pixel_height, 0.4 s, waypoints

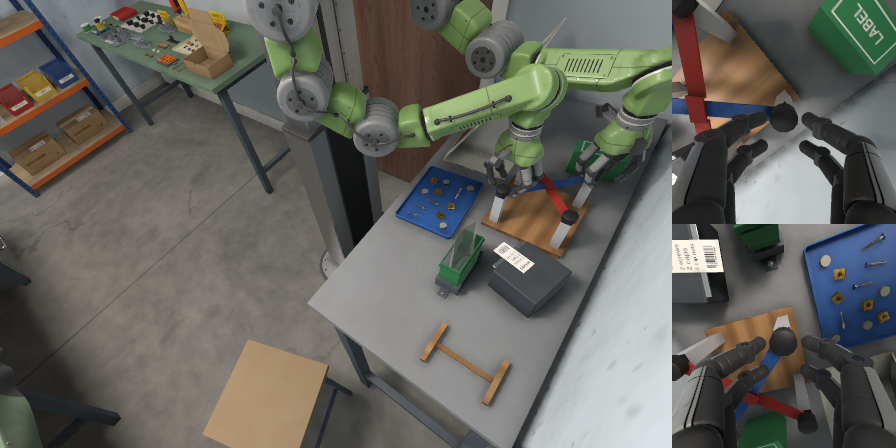R 299 677 592, -1 100 0, -60 0 80, 39, tips 18 -27 147, 18 27 147, -18 26 146, -18 -26 146. L 499 677 583, 0 100 0, 99 0 14, 38, tips 19 27 147, 18 -27 147, -18 -27 147, -18 27 147. Base. Camera 817, -14 78 61, 98 18 0

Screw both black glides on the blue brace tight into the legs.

R500180140500389500499t500499500i500500500m500501500r500500500 L605170140500389500501t500501500m500500500r500500500
